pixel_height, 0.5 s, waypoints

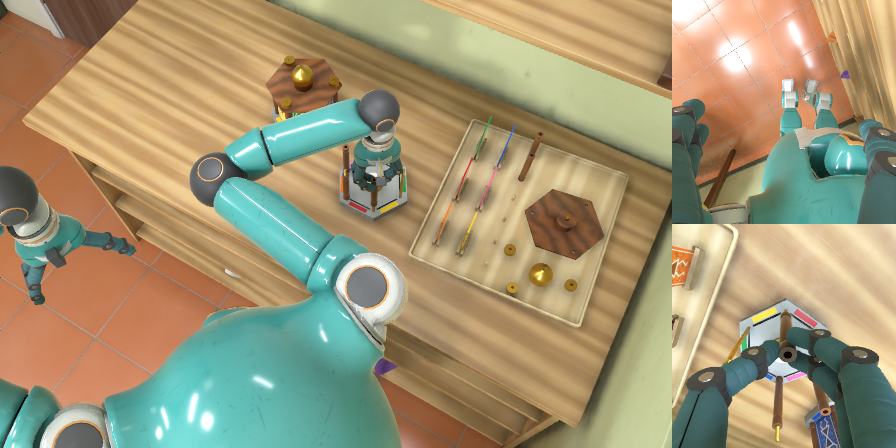R 46 1107 657, 0 100 0, -99 0 -12, 4, tips 0 -11 145, 12 10 147, -12 10 147. L -421 881 371, 0 100 0, 88 0 47, 126, tips 0 75 145, 12 -74 147, -12 -74 147. Base. Camera 1257, -3 89 45, 100 3 0

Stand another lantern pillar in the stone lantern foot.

R375182143500500500496t500505498i500496498m500496498 L081269376 B500500500
